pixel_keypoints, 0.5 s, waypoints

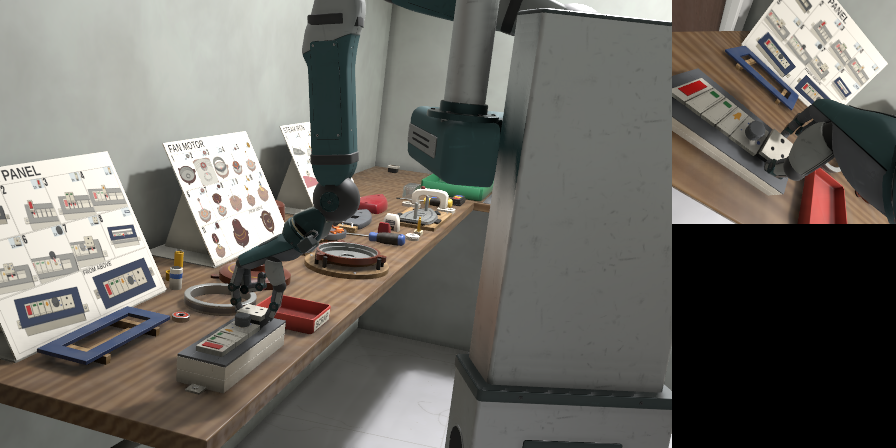R -136 142 1293, -12 97 19, -93 -18 31, 25, tips 16 19 124, 16 74 125, 6 45 63. Base. Camera 504, 10 -97 -22

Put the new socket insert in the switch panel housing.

R426530503426635503410630500t501513498i501488498m500500500 B500500500
